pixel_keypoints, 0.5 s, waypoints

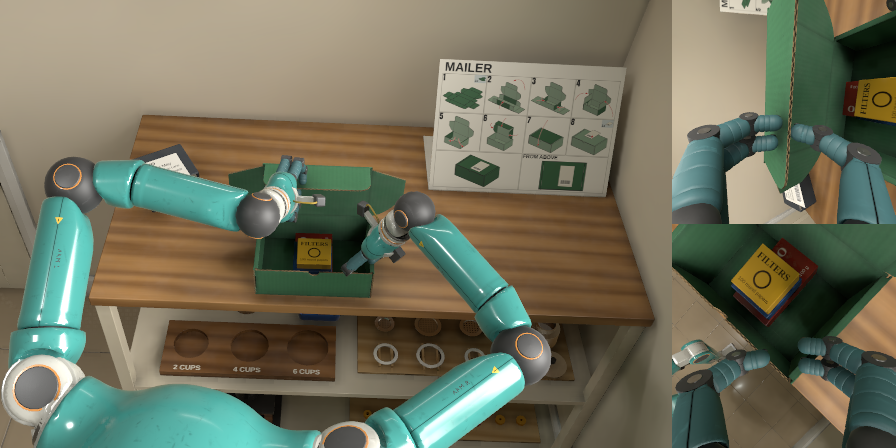R 46 77 1482, -38 42 82, 70 -45 55, 27, tips 0 -23 130, 12 21 130, -12 22 130. L -72 -76 1421, 23 -27 94, -4 96 29, 10, tips 0 15 132, 12 -10 129, -12 -13 129. Base. Camera 1234, 4 -67 -74

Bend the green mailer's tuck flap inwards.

R548523505513569503531551505t500499500i500500500m500509506 L443460501461453502462424500t500504498i500492502m500496502 B500500500
